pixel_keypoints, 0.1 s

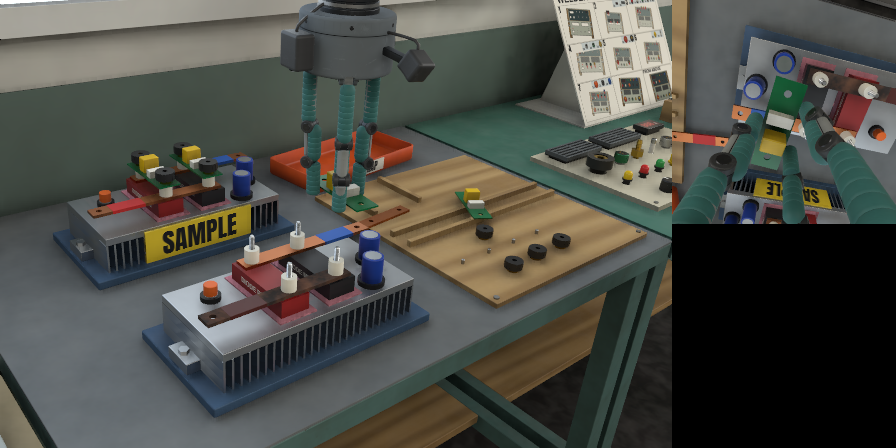R 1 -41 819, -6 89 45, 8 45 -89, 44. Camera 494, 6 -89 -45

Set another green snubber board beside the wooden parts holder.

R531285551522417544523445552
